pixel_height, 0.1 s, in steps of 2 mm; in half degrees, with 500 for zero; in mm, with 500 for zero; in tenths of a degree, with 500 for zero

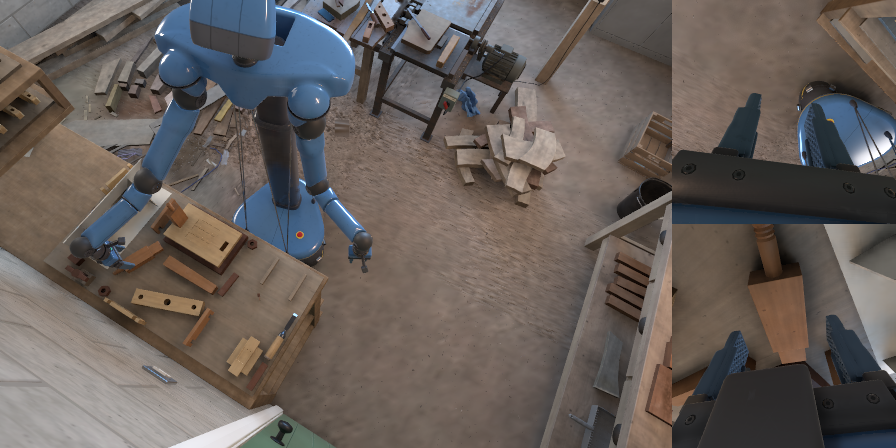R -779 1551 497, 21 97 16, -60 0 80, 82. L 180 1647 535, 0 100 -1, -100 0 1, 45. Base. Camera 2443, 5 92 39, 100 -5 0

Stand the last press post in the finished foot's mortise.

R128257437 L356259398 B500500500
